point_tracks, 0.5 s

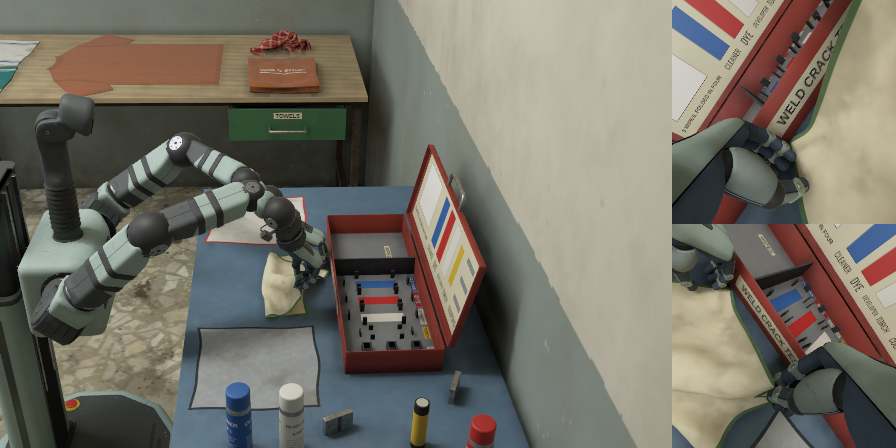R -83 129 1799, -29 83 48, 94 14 33, 0, tips 12 38 104, 19 46 107, 4 34 103, -11 38 102. L -59 100 1988, 5 86 50, -99 -1 11, 19, tips 13 -23 104, 18 -55 106, 3 -55 105, -10 -56 102. Base. Camera 1132, 3 -86 -52
0: (313.0, 236.7, 1.742)
1: (294.2, 279.3, 1.796)
2: (302.6, 280.3, 1.803)
3: (0.012, 0.038, 0.104)
4: (0.019, 0.046, 0.107)
5: (0.004, 0.034, 0.103)
6: (-0.011, 0.038, 0.102)
10: (308.5, 221.4, 1.927)
11: (303.9, 262.5, 1.990)
12: (319.3, 262.7, 1.986)
13: (0.013, -0.023, 0.104)
14: (0.018, -0.055, 0.106)
15: (0.003, -0.055, 0.105)
16: (-0.010, -0.056, 0.102)
base: (0.000, 0.000, 0.000)

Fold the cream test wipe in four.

0: (313.0, 236.7, 1.742)
1: (294.3, 279.3, 1.796)
2: (302.6, 280.3, 1.803)
3: (0.018, 0.073, 0.081)
4: (0.015, 0.020, 0.093)
5: (0.005, 0.027, 0.098)
6: (-0.010, 0.038, 0.102)
10: (308.7, 222.4, 1.929)
11: (304.0, 263.3, 1.992)
12: (319.4, 263.6, 1.988)
13: (0.013, -0.024, 0.104)
14: (0.018, -0.055, 0.105)
